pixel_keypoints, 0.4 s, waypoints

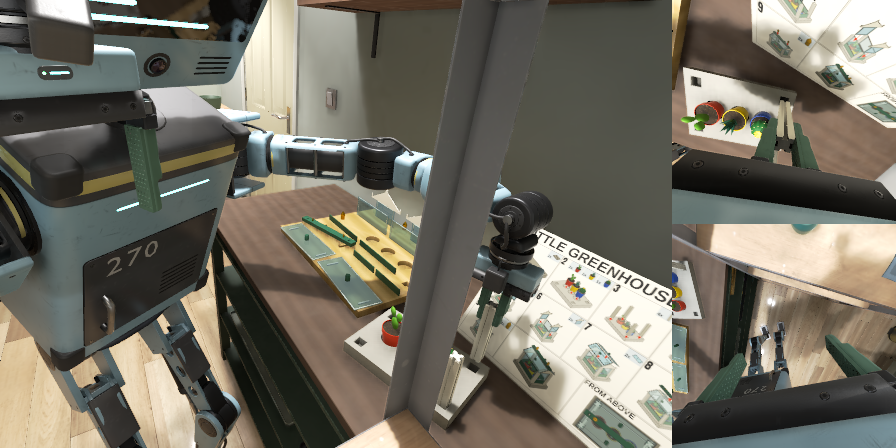R -198 -3 279, -7 89 44, -50 35 -79, 110. L 288 171 683, -7 90 44, 71 35 -61, 19. Base. Camera 600, 7 -89 -44

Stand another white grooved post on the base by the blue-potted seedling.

R195233500 L663578525655662528640649520 B500500500
